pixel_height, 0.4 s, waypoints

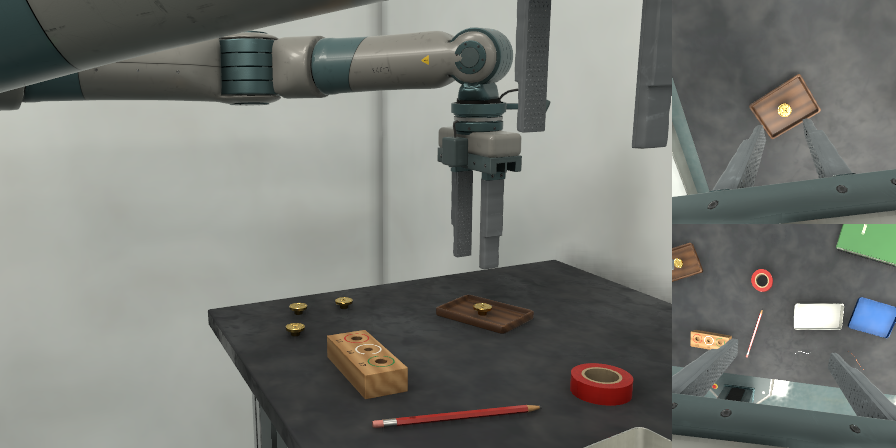R 201 54 584, 0 100 0, 37 0 -93, 128. L 183 257 932, 0 100 0, 37 0 -93, 54. Camera 350, 0 22 97, 100 2 0

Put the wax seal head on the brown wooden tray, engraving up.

R583123296500500500500 L462228127500500501564
